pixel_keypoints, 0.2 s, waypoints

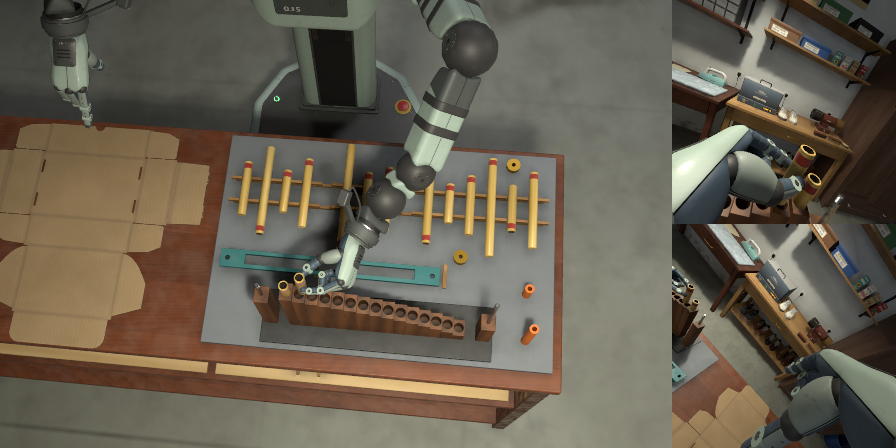R -374 -200 1291, 5 33 94, -10 94 -33, 60, tips 13 -11 103, 13 88 104, 5 37 63, -9 34 56. L -54 100 1452, -92 33 21, -25 -91 34, 5, tips 13 -28 104, 13 -53 105, 6 -38 53, -9 -36 47. Base. Camera 1664, -5 -33 -94

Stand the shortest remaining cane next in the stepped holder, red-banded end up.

R231245500263273499253338501t500500500i500501500m500500500r500500500 L530554500464579500467594501t501490497i501510497m500500501r500500500 B500500500
